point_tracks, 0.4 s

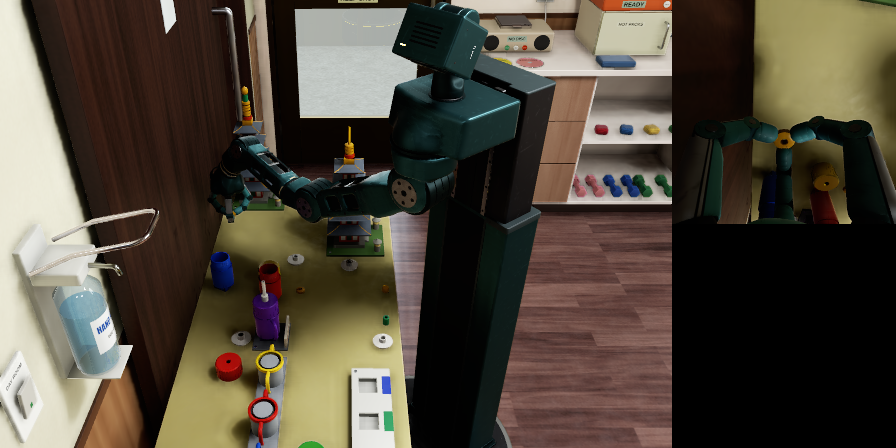R -298 -21 1786, 1 82 57, 92 22 -33, 17, tips 0 -17 135, 15 8 135, -15 9 135. Base. Camera 1808, -1 -82 -57
0: (226.3, 179.6, 1.717)
1: (225.3, 214.2, 1.792)
2: (236.6, 217.0, 1.779)
3: (0.000, -0.017, 0.135)
4: (0.015, 0.008, 0.135)
5: (-0.015, 0.009, 0.135)
base: (0.000, 0.000, 0.000)

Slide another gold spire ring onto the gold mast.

0: (224.5, 166.1, 1.693)
1: (225.8, 202.3, 1.765)
2: (232.8, 204.0, 1.758)
3: (0.000, -0.013, 0.133)
4: (0.008, 0.004, 0.131)
5: (-0.008, 0.005, 0.131)
